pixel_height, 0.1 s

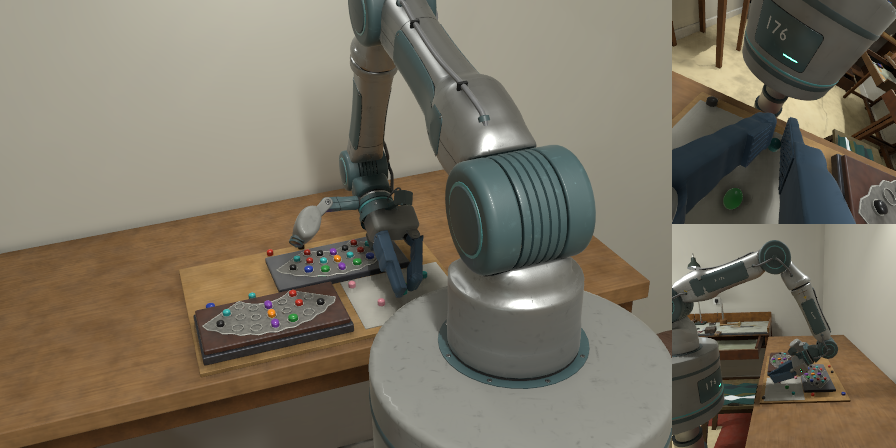R 56 700 1089, 21 49 -85, -93 -16 -32, 11. Base. Camera 755, -4 47 88, 100 8 0

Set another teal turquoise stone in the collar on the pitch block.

R370277074500470498496 B500500500
